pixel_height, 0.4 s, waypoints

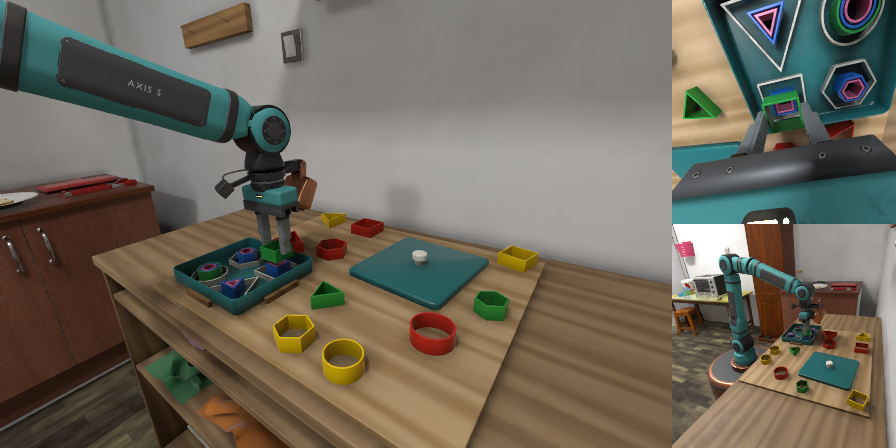R -134 259 609, 1 100 0, -78 1 63, 45. Base. Camera 340, -2 34 94, 100 5 0

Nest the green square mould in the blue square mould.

R274244079500500500496 B500500500
